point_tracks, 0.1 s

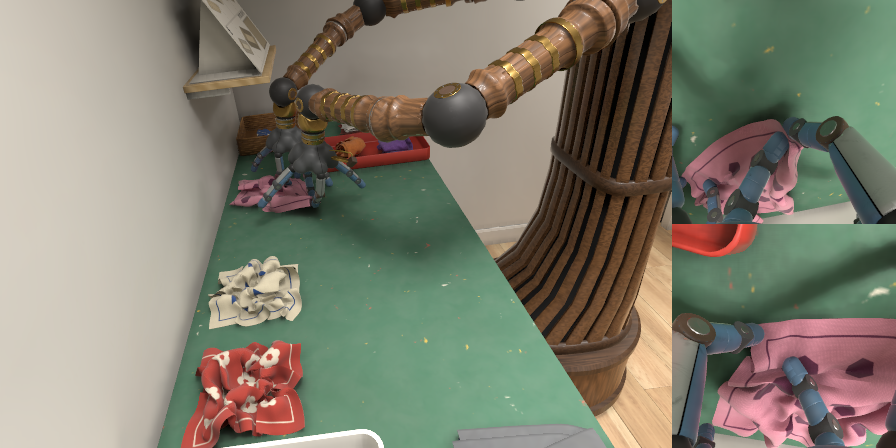R -148 -145 1452, 2 85 53, -43 48 -76, 34, tips 0 -42 178, 140 0 161, 0 12 179, -140 0 161. L -62 -70 1248, -2 80 60, 37 56 -74, 0, tips 0 12 180, 146 0 157, 0 -5 172, -146 0 157. Base. Camera 644, -10 -84 -52
0: (286.7, 143.5, 1.389)
1: (293.6, 175.1, 1.473)
2: (285.3, 181.8, 1.432)
3: (0.000, -0.042, 0.178)
4: (0.140, 0.000, 0.161)
5: (0.000, 0.012, 0.179)
6: (-0.140, 0.000, 0.161)
10: (312.4, 160.0, 1.176)
11: (314.0, 199.9, 1.241)
12: (311.6, 196.1, 1.256)
13: (0.000, 0.012, 0.180)
14: (0.146, 0.000, 0.157)
15: (0.000, -0.005, 0.172)
16: (-0.146, 0.000, 0.157)
base: (0.000, 0.000, 0.000)

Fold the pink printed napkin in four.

0: (286.9, 144.5, 1.391)
1: (293.1, 176.7, 1.471)
2: (286.0, 182.2, 1.436)
3: (0.000, -0.033, 0.182)
4: (0.140, 0.000, 0.160)
10: (312.3, 159.9, 1.176)
11: (314.0, 199.8, 1.241)
12: (311.6, 196.1, 1.256)
13: (0.000, 0.003, 0.175)
15: (0.000, 0.008, 0.163)
